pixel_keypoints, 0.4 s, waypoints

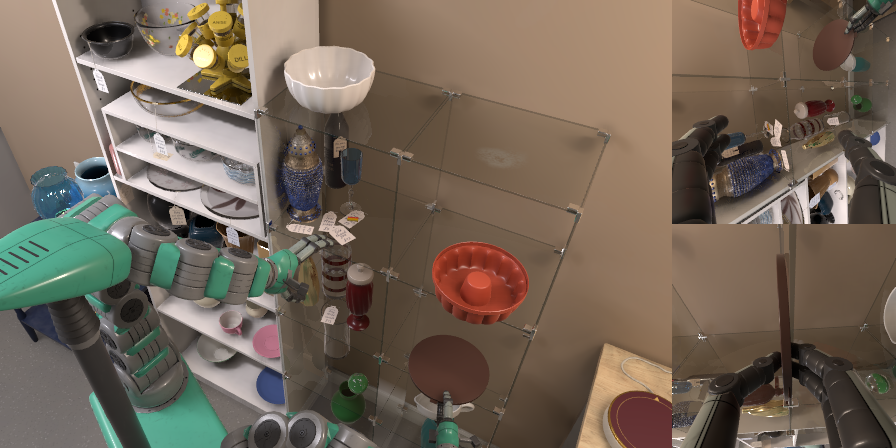R 297 470 1545, 12 -64 75, -1 76 65, 0, tips 0 -8 145, 12 6 147, -12 6 147. L -51 97 1218, 56 2 83, -39 89 24, 120, tips 0 69 146, 12 -68 146, -12 -68 147. Camera 1398, 0 -74 -68

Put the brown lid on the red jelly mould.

R603863400598795406597801407t500527483i500478488m500478488 L439571500463608500488523500t500501499i500500501m500500500
